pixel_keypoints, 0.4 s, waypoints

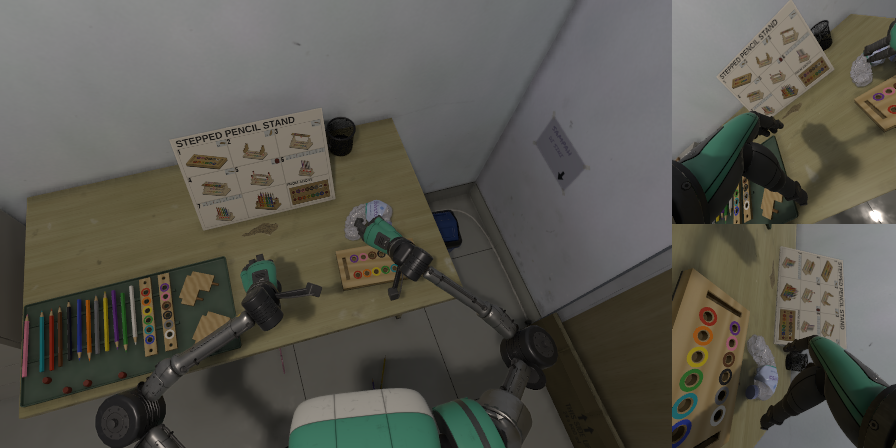R 121 22 1193, 20 -23 95, -92 -37 10, 96, tips 15 -12 123, 24 105 124, 6 106 125, -10 40 66, -21 39 59. L -149 148 1019, -1 44 90, 27 87 -42, 96, tips 15 12 123, 21 -106 124, 4 -106 125, -12 -107 122, -28 -104 102. Base. Camera 1937, 1 -44 -90

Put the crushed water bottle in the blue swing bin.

R506539515533517509493503508t500500500i500500500m499500500r500500500l500500500 L429566500441627500431559500
